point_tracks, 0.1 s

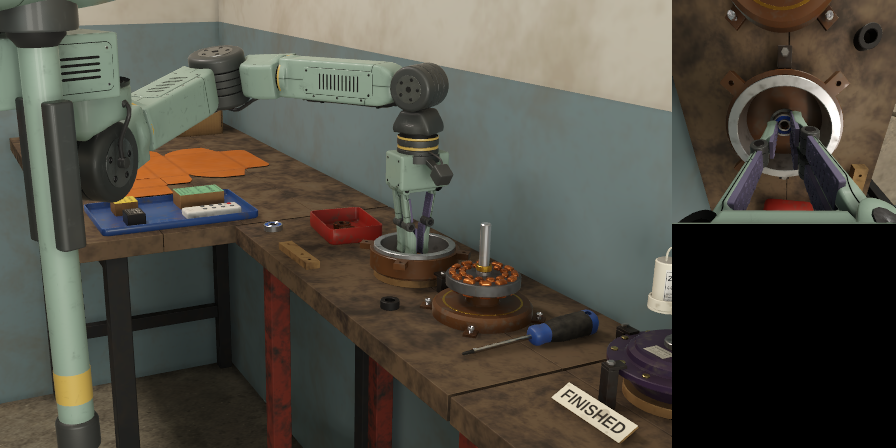R 124 30 1415, 0 96 29, -91 12 -41, 15. Base. Camera 1282, 0 -96 -28
0: (416.2, 167.7, 1.381)
1: (423.6, 240.6, 1.422)
2: (404.2, 243.5, 1.408)
base: (0.000, 0.000, 0.000)

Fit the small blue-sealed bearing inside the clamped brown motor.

0: (417.0, 137.6, 1.366)
1: (430.4, 211.5, 1.412)
2: (399.0, 215.6, 1.389)
